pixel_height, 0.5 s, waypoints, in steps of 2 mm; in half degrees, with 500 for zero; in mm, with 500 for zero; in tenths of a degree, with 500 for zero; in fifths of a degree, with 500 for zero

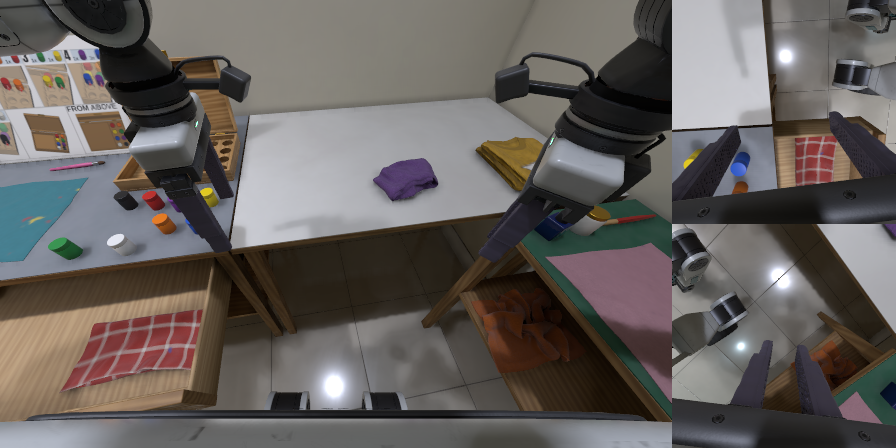R 232 272 192, 0 100 0, 64 0 76, 29. L -187 282 254, 0 100 0, 25 0 -97, 110. Base. Head 0 50. Camera 1168, 0 77 64, 100 0 0

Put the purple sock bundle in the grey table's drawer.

R495242449500500500499 L222215443500500500500 B500500347 E503500
